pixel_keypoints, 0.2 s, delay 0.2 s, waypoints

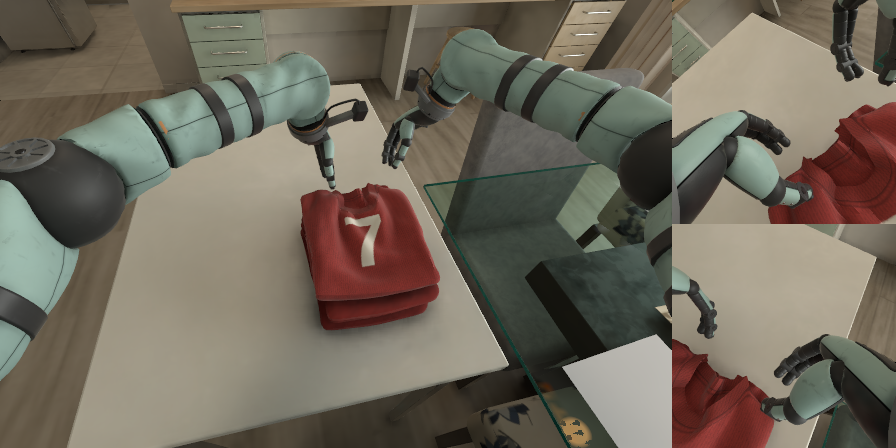R 110 -124 596, -32 90 29, -21 -37 90, 26, tips 13 20 104, 18 58 105, 4 59 105. L -11 -90 580, 21 84 51, 11 49 -86, 48, tips 13 -9 104, 18 -70 106, 3 -70 105. Base. Head -8 38. Camera 503, 3 -63 -77

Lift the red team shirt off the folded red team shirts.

R579311498560409496550401504t500499500i500500500m500500500 L483331478488442486495417490t500501500i500500500m500500500 B501500500
